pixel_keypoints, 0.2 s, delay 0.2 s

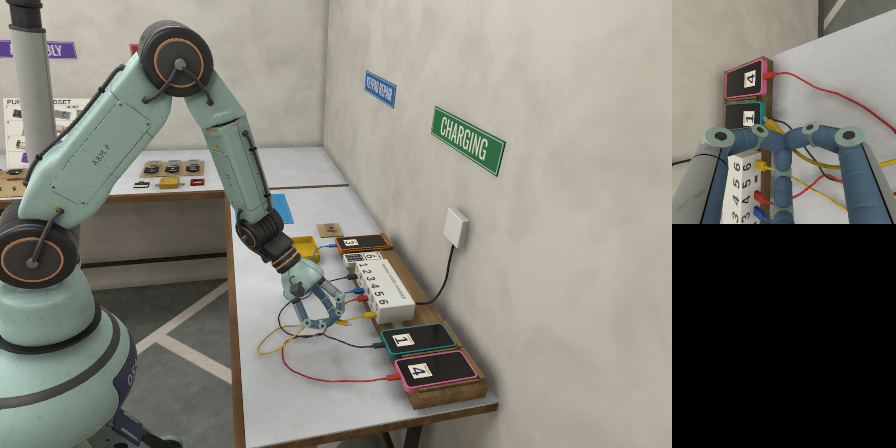R -1 203 892, 61 78 9, -68 47 57, 1, tips 0 -7 131, 9 4 132, -9 4 132. Base. Camera 708, 5 -88 -46

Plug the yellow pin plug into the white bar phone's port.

R450541578493586586489591580t500501500i496498497m504498497 B500500500
